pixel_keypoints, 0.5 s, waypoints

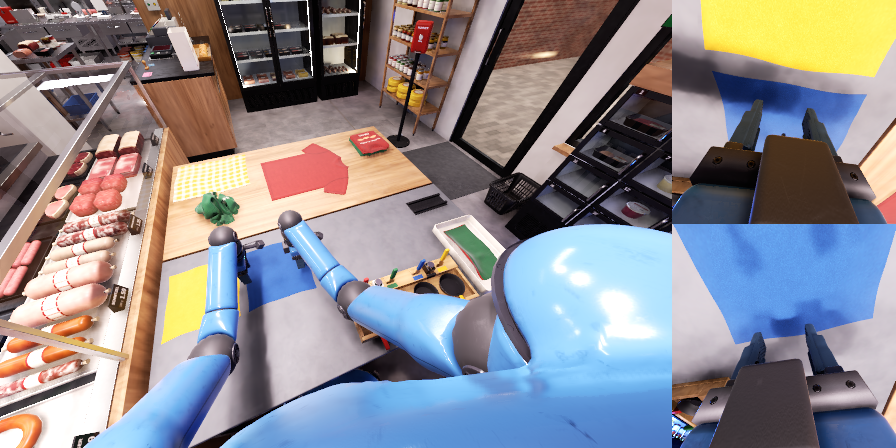R -145 137 885, 1 65 76, -31 -73 61, 56. L -338 186 844, 0 64 77, -31 -73 61, 56. Base. Camera 838, 0 -64 -77

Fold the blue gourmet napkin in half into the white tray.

R462526560468563556464541553 L406551559415562551418586554 B500500500
